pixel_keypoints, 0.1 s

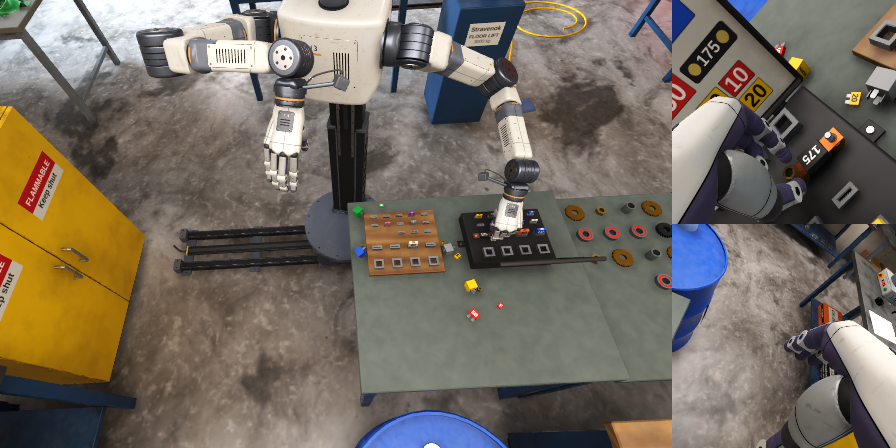R -85 -129 819, 4 50 86, -22 85 -48, 96, tips 15 -12 123, 21 106 124, 4 106 125, -13 107 122, -28 104 102. L 512 29 1193, 3 50 87, 22 -85 48, 8, tips 17 -31 124, 16 -64 125, 7 -44 68, -9 -40 60, -22 -39 54. Base. Camera 2019, -4 -50 -86

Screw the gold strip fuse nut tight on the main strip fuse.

R453355500 L669482499654507497656515500t500500500i500502499m500500500r500500500l500500500 B500500500
